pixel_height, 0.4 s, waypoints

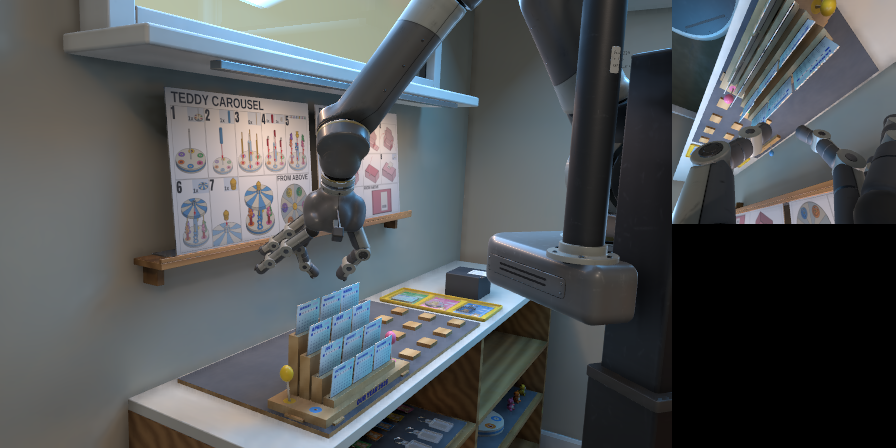R -9 242 1063, -7 92 39, -100 -6 -4, 32, tips 0 -29 176, 30 125 157, 0 26 178, -30 125 157. Base. Camera 478, 0 14 99, 100 -3 0

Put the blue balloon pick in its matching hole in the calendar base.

R351264212496469520499t500499500i500500500m500500500r500500501 B500500500
